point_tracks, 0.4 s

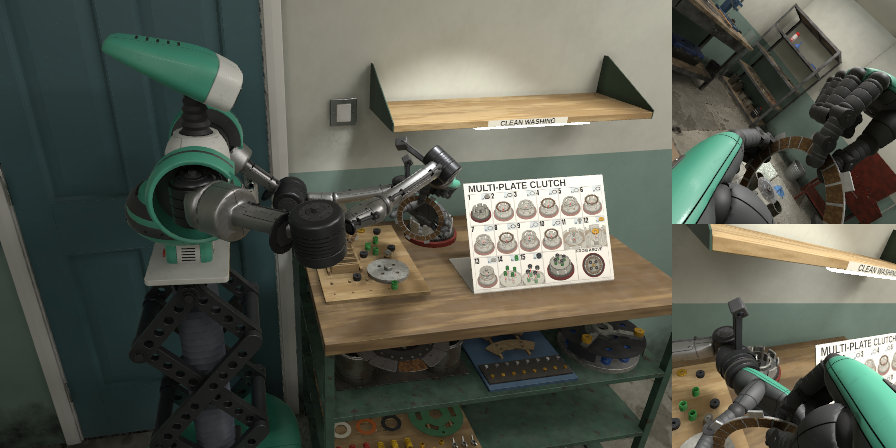R 215 -62 1277, -25 63 73, 57 -52 64, 0, tips 16 37 124, 16 58 126, 6 45 63, -10 43 56, -22 41 51. L 205 -9 1293, -41 43 -80, -91 -19 36, 96, tips 16 20 118, 21 -117 118, 4 -111 122, -13 -117 115, -28 -106 101. Base. Camera 801, 0 -90 -44
0: (442.2, 162.9, 1.189)
1: (420.6, 199.8, 1.270)
2: (424.3, 195.9, 1.283)
3: (0.016, 0.037, 0.124)
4: (0.016, 0.058, 0.126)
5: (0.006, 0.045, 0.063)
6: (-0.010, 0.043, 0.056)
7: (-0.022, 0.041, 0.051)
10: (430.0, 200.2, 1.390)
11: (395.0, 215.2, 1.315)
12: (440.2, 224.0, 1.272)
13: (0.016, 0.020, 0.118)
14: (0.021, -0.117, 0.118)
15: (0.004, -0.111, 0.122)
16: (-0.013, -0.117, 0.115)
17: (-0.028, -0.106, 0.101)
base: (0.000, 0.000, 0.000)

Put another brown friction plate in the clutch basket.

0: (442.2, 162.9, 1.189)
1: (420.2, 200.2, 1.269)
2: (424.8, 195.4, 1.285)
3: (0.016, 0.032, 0.124)
4: (0.016, 0.061, 0.126)
5: (0.006, 0.044, 0.069)
6: (-0.010, 0.041, 0.063)
7: (-0.021, 0.040, 0.057)
10: (430.0, 200.2, 1.390)
11: (395.0, 215.3, 1.315)
12: (440.2, 224.0, 1.272)
13: (0.014, 0.016, 0.120)
14: (0.021, -0.110, 0.120)
15: (0.004, -0.110, 0.122)
16: (-0.012, -0.115, 0.116)
